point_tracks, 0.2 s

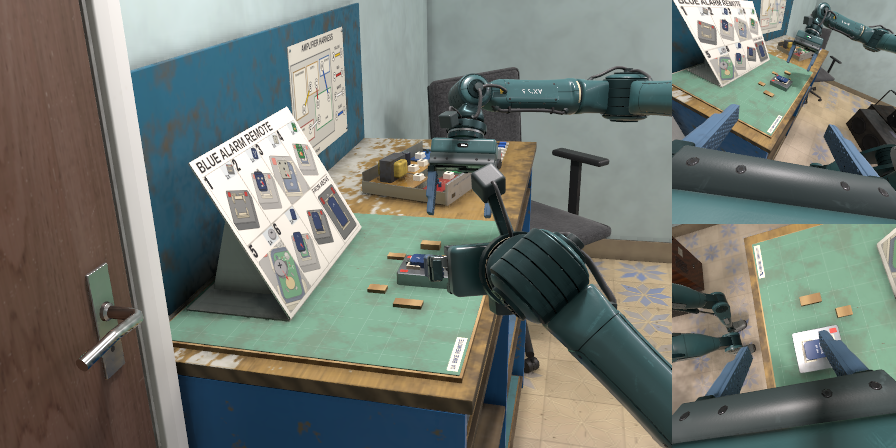R 211 -26 1248, -12 98 -18, -95 -6 30, 86. L 164 40 798, 0 -1 100, 100 -8 0, 110. Base. Camera 578, -6 -93 -35
0: (464.1, 141.3, 1.270)
1: (489.5, 209.7, 1.232)
2: (427.4, 206.3, 1.264)
10: (511.2, 267.2, 0.678)
11: (543.4, 254.7, 0.798)
12: (425.4, 263.8, 0.798)
base: (0.000, 0.000, 0.000)

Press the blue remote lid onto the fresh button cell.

0: (481.5, 130.9, 1.252)
1: (508.2, 199.7, 1.214)
2: (444.7, 196.9, 1.246)
10: (511.0, 267.2, 0.678)
11: (543.2, 254.7, 0.798)
12: (425.2, 263.9, 0.798)
